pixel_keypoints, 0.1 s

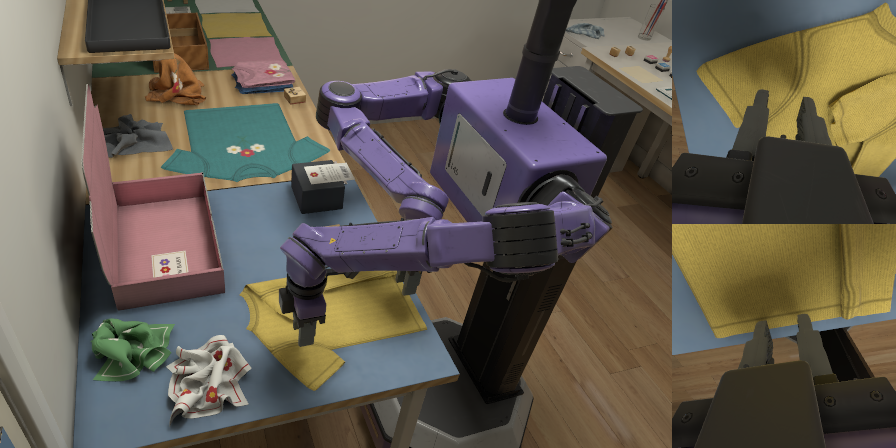R 147 124 1181, -8 76 65, -29 -64 71, 27. L -61 202 1060, -8 76 65, -29 -64 71, 30. Base. Camera 896, 7 -76 -64

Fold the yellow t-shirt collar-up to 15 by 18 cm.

R585540474581617473570590478 L475612473468660477475696472 B500500500
